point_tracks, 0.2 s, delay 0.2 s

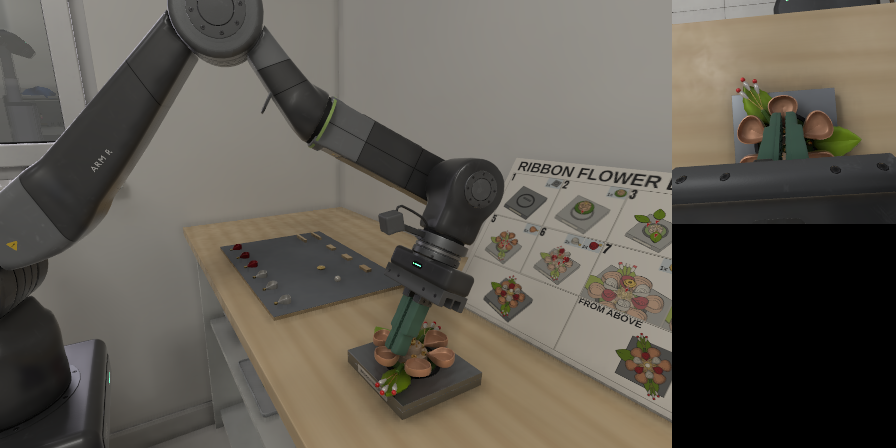R 82 158 517, -39 92 3, -48 -23 85, 4. Base. Camera 346, -1 -96 -27
0: (432.8, 259.2, 0.514)
1: (402.5, 346.4, 0.507)
2: (391.7, 337.7, 0.527)
base: (0.000, 0.000, 0.000)

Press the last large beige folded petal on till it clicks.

0: (432.8, 265.2, 0.516)
1: (403.5, 352.8, 0.508)
2: (391.2, 342.7, 0.531)
